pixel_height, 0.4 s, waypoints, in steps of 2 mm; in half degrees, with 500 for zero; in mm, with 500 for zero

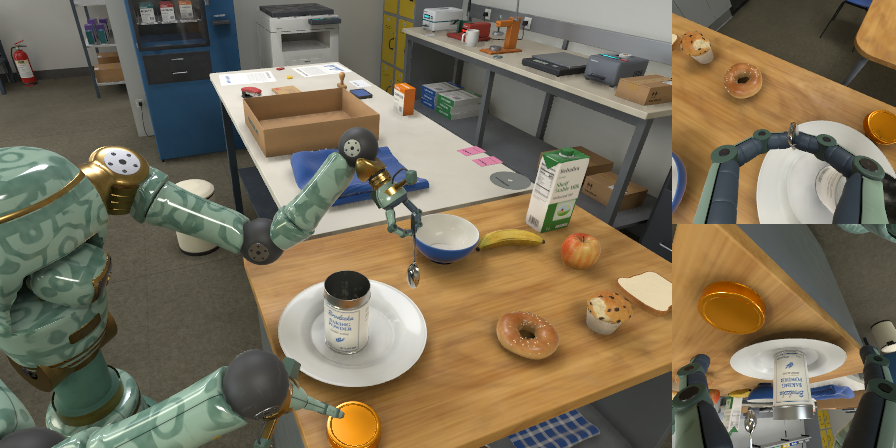R -50 533 389, 19 85 50, -94 0 35, 83, tips 0 -57 92, 0 57 93. L 132 415 621, 56 67 -48, -68 4 -73, 0, tips 0 11 85, 0 1 85. Camera 1536, 0 54 84, 100 0 0

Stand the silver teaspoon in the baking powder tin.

R299400502i500500500 L368217581508519508500t500498499i500503498
